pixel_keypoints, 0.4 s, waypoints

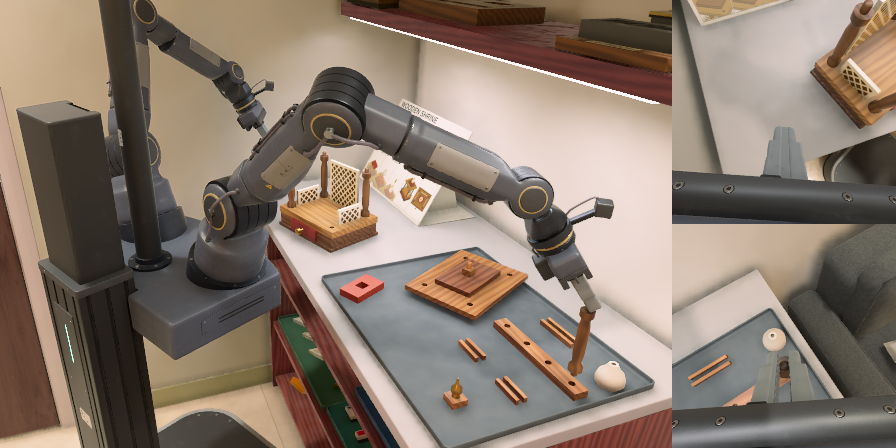R 415 124 962, 57 77 29, -12 42 -90, 10. L -190 -236 1728, 49 78 38, -4 46 -89, 0. Base. Camera 707, 1 -91 -42

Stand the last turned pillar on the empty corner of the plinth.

R646469618679540610681547621 L412326500
